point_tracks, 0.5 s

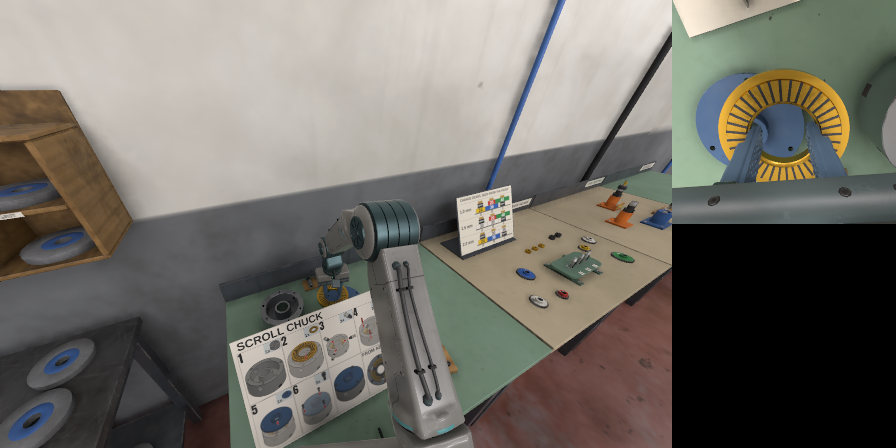R -12 259 835, 0 85 53, -97 12 -19, 40. Base. Camera 773, 0 -85 -53
0: (331.3, 268.8, 0.771)
1: (339.5, 291.1, 0.841)
2: (323.8, 294.0, 0.830)
base: (0.000, 0.000, 0.000)

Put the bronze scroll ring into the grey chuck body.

0: (290.2, 270.0, 0.738)
1: (304.1, 292.2, 0.811)
2: (283.1, 297.2, 0.792)
